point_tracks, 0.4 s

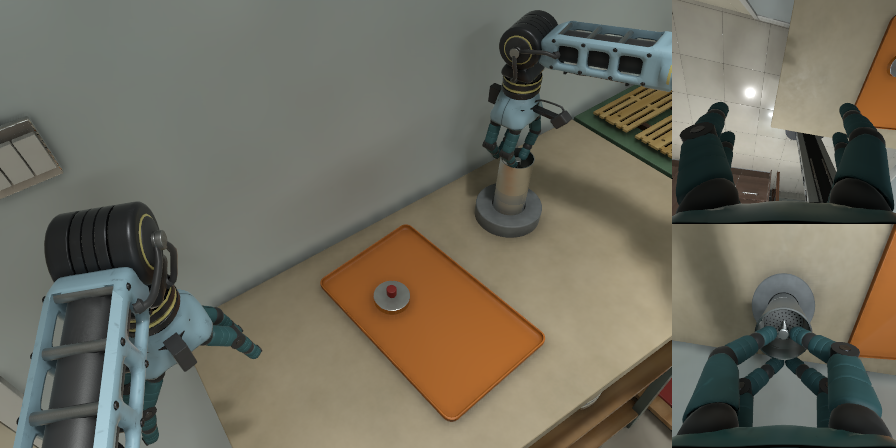R 312 -127 945, 11 67 74, -73 55 -40, 12, tips 19 -15 131, 19 14 131, -19 9 131, -19 -7 131. L -154 167 569, 10 67 73, 73 -55 40, 112, tips 19 66 131, 19 -66 131, -19 -66 131, -19 66 131. Camera 791, -10 -67 -74
0: (518.0, 96.0, 0.857)
1: (513.4, 148.0, 0.951)
2: (502.7, 156.9, 0.939)
3: (0.019, -0.015, 0.131)
4: (0.019, 0.014, 0.131)
5: (-0.019, 0.009, 0.131)
6: (-0.019, -0.007, 0.131)
10: (153.3, 317.6, 0.481)
11: (241.8, 338.3, 0.595)
12: (139.5, 419.8, 0.542)
13: (0.019, 0.066, 0.131)
14: (0.019, -0.066, 0.131)
15: (-0.019, -0.066, 0.131)
16: (-0.019, 0.066, 0.131)

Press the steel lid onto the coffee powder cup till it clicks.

0: (518.0, 93.8, 0.853)
1: (515.0, 144.8, 0.950)
2: (500.9, 156.5, 0.933)
3: (0.018, -0.023, 0.131)
4: (0.019, 0.023, 0.131)
5: (-0.019, 0.023, 0.131)
6: (-0.019, -0.023, 0.131)
10: (153.2, 317.7, 0.480)
11: (241.7, 338.2, 0.595)
12: (139.6, 420.0, 0.542)
